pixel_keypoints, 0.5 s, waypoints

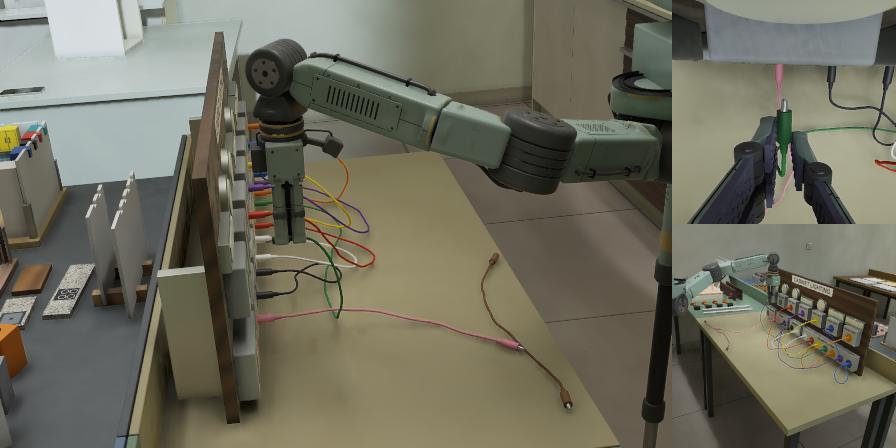R -69 9 1296, 5 91 41, -12 -40 91, 11. Base. Camera 723, -7 -91 -41

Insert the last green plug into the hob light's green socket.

R438402504445519507443510500 B500501500
